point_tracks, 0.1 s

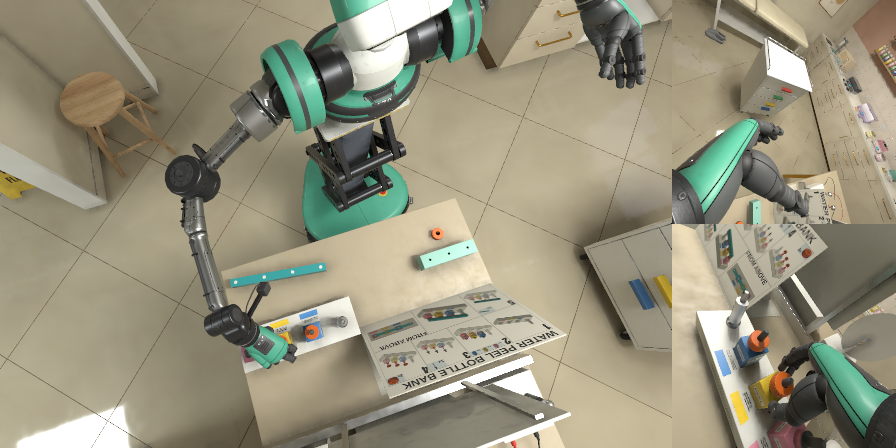R -145 306 941, 0 27 96, 80 58 -16, 46, tips 15 16 124, 24 77 125, 6 77 125, -10 39 64, -21 38 58. L 522 -272 663, 4 100 7, -88 7 -47, 96, tips 15 12 123, 21 -106 124, 4 -106 125, -13 -107 122, -28 -104 102. Base. Camera 1110, 0 -27 -96
0: (271.3, 343.1, 0.825)
1: (269.2, 332.8, 0.946)
2: (288.8, 348.9, 0.936)
3: (0.015, 0.016, 0.124)
4: (0.024, 0.077, 0.125)
5: (0.006, 0.077, 0.125)
6: (-0.010, 0.039, 0.064)
7: (-0.021, 0.038, 0.058)
10: (621.6, 6.0, 0.654)
11: (603.7, 70.1, 0.636)
12: (635.8, 78.1, 0.690)
13: (0.015, 0.012, 0.123)
14: (0.021, -0.106, 0.124)
15: (0.004, -0.106, 0.125)
16: (-0.013, -0.107, 0.122)
17: (-0.028, -0.104, 0.102)
base: (0.000, 0.000, 0.000)

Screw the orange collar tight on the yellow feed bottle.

0: (271.2, 343.5, 0.824)
1: (266.4, 338.7, 0.942)
2: (291.3, 343.9, 0.938)
6: (-0.010, 0.039, 0.065)
7: (-0.021, 0.039, 0.058)
10: (621.8, 6.2, 0.654)
11: (603.9, 70.4, 0.636)
12: (636.0, 78.3, 0.691)
